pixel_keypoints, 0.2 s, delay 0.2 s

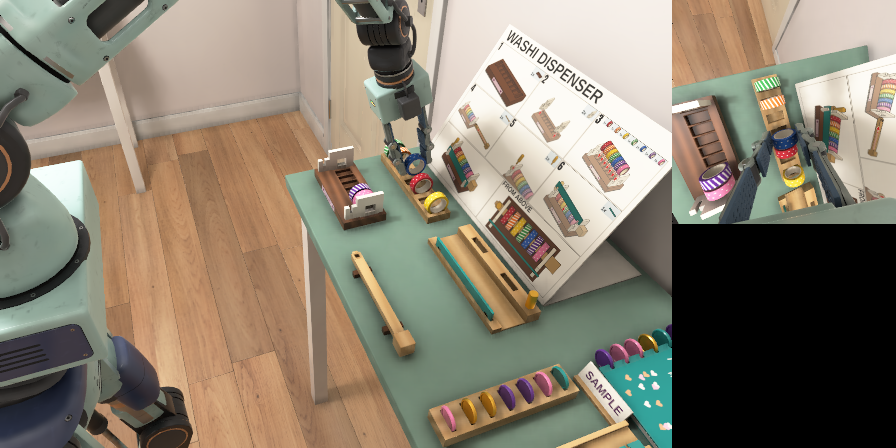R 144 -125 1034, 26 64 72, 90 -43 6, 40. Base. Camera 672, 0 -74 -67

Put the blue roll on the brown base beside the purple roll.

R539301457537393460564376461 B500500500
